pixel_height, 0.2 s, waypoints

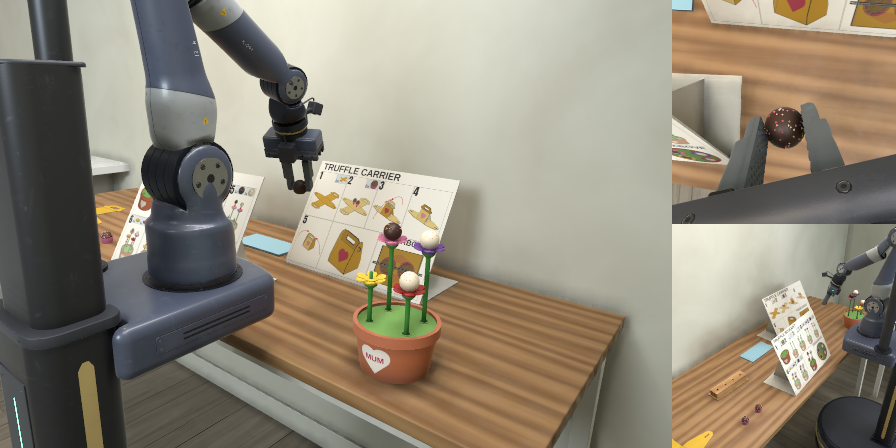R -71 205 1056, 11 92 38, 96 0 -30, 30. Base. Camera 475, 1 27 96, 100 -2 0

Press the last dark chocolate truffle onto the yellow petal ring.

R306191262499508500491 B500500500
